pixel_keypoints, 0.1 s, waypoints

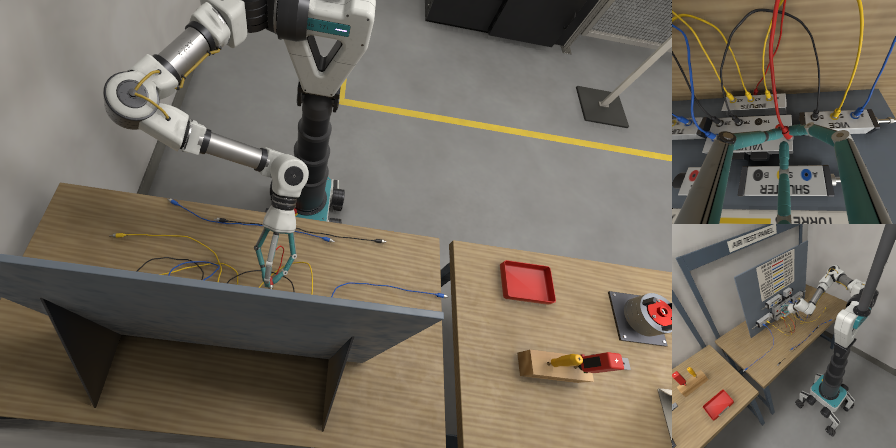R -176 148 985, -22 94 27, 83 32 -45, 12, tips 0 -8 199, 13 5 199, -13 8 199. Base. Camera 1964, 13 -44 -89

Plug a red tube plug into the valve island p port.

R441486463429550462435555467t500506498i491492496m500500500 B500500500
